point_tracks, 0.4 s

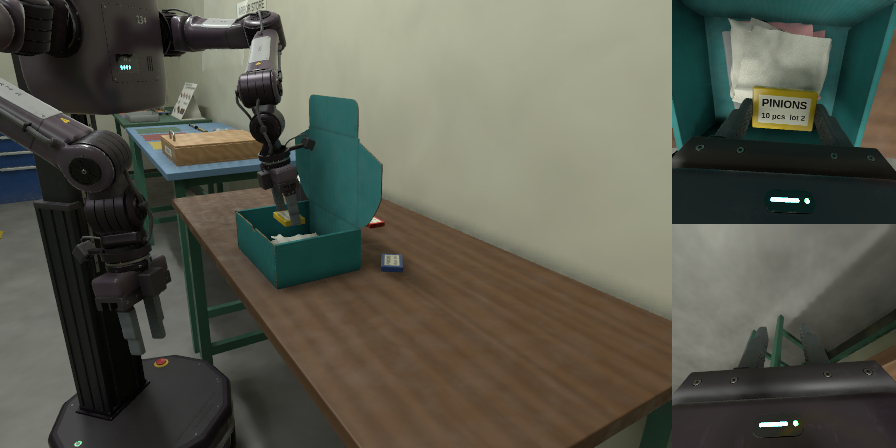R -295 179 713, 12 96 24, 27 -27 93, 40. L -110 -22 1051, 17 90 41, 46 30 -84, 75. Base. Camera 446, 0 -94 -33
0: (129.2, 265.5, 0.684)
1: (133.8, 347.4, 0.686)
2: (158.6, 328.3, 0.741)
10: (275.7, 163.8, 1.002)
11: (295.1, 219.2, 1.011)
12: (279.7, 207.8, 1.090)
base: (0.000, 0.000, 0.000)

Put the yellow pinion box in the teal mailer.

0: (129.3, 265.4, 0.684)
1: (133.9, 347.4, 0.686)
2: (158.7, 328.3, 0.741)
10: (283.7, 183.6, 0.997)
11: (302.8, 238.7, 1.008)
12: (287.6, 226.6, 1.083)
